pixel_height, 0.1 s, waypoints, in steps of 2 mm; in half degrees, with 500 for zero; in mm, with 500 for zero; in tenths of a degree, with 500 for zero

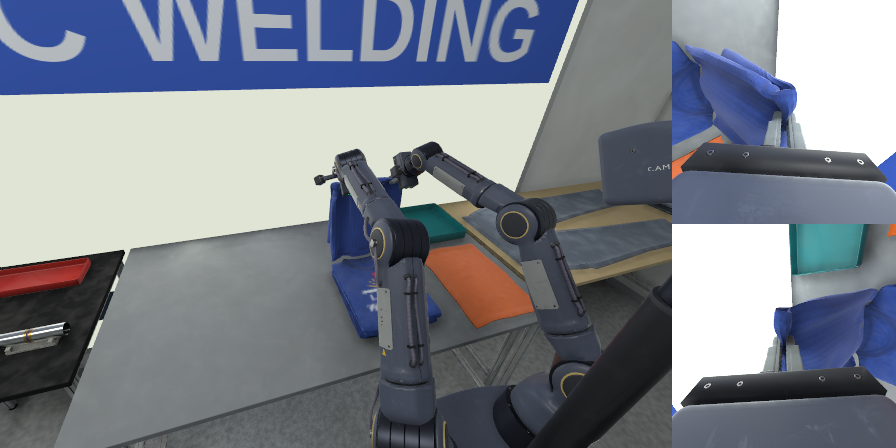R 212 447 998, -24 65 72, 21 76 -62, 6. L 43 445 942, -2 63 78, -20 -76 62, 8. Base. Camera 1614, 2 54 84, 100 -3 0

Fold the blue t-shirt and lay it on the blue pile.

R393187571500500501498 L345193571499500500497 B500500500
